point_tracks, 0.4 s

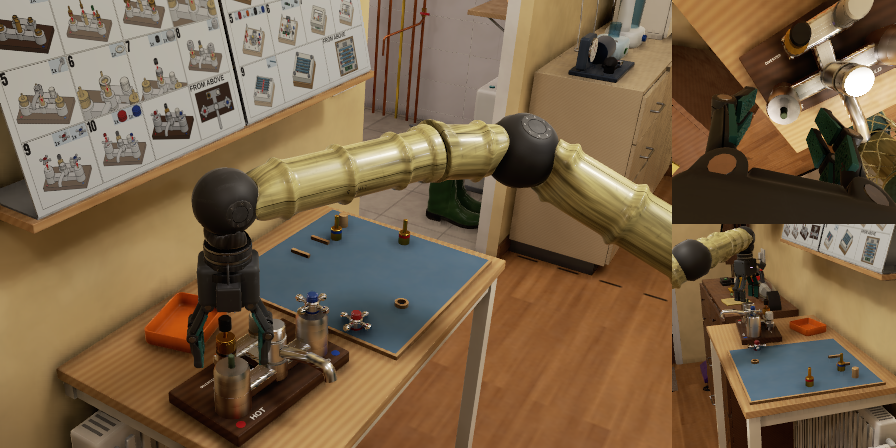R -148 176 1061, -4 89 46, 99 -2 12, 76. Base. Camera 781, 3 -89 -46
0: (227.8, 274.8, 1.006)
1: (195.7, 348.8, 1.055)
2: (264.5, 345.8, 1.067)
base: (0.000, 0.000, 0.000)

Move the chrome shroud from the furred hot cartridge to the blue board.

0: (228.7, 298.1, 1.023)
1: (197.1, 369.9, 1.073)
2: (264.8, 366.7, 1.084)
